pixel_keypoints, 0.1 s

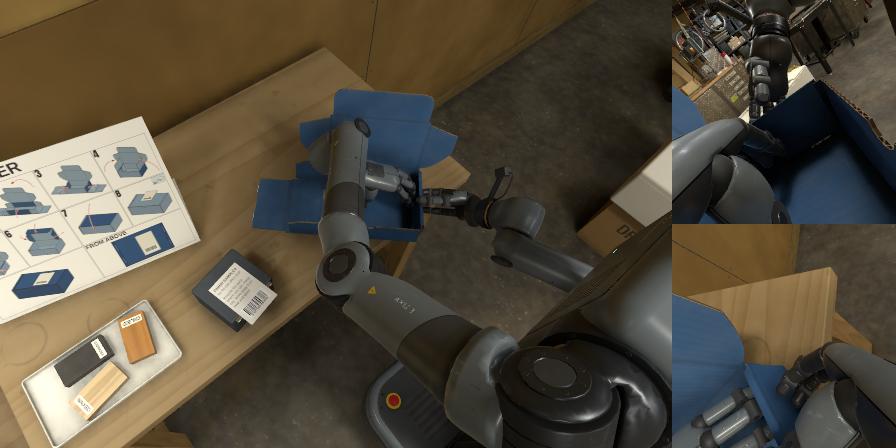R 204 -60 974, -96 -8 26, 27 -16 95, 51, tips 17 13 123, 27 82 125, 6 81 124, -16 81 121. L 120 -51 1019, 16 48 86, -99 12 11, 96, tips 17 17 120, 29 -105 124, 6 -105 125, -18 -107 121. Base. Camera 1694, 5 -47 -88

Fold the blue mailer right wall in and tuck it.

R638466503582466508584460494t500499500i499492500m500497501r500500500 L551425502530473503578463502t498488504i501492497m500476491r500500500 B500500500
